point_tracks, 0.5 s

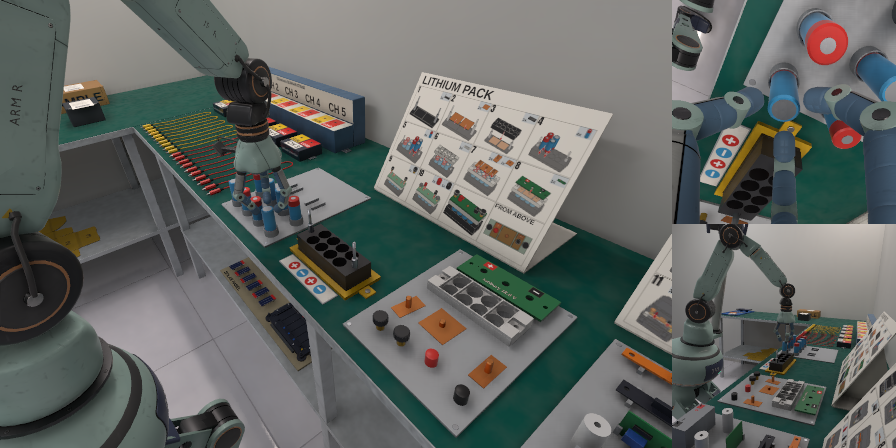R -146 -42 801, 5 82 57, 80 -38 47, 35, tips 0 -26 147, 22 12 147, -22 13 147. Base. Camera 490, -5 -82 -57
0: (255.7, 149.9, 0.732)
1: (253.8, 207.7, 0.788)
2: (276.9, 198.5, 0.814)
3: (0.000, -0.026, 0.147)
4: (0.022, 0.012, 0.147)
5: (-0.022, 0.013, 0.147)
base: (0.000, 0.000, 0.000)

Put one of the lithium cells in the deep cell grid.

0: (256.4, 154.4, 0.738)
1: (260.2, 209.1, 0.800)
2: (271.9, 204.4, 0.813)
3: (0.000, -0.016, 0.147)
4: (0.016, 0.009, 0.147)
5: (-0.014, 0.008, 0.147)
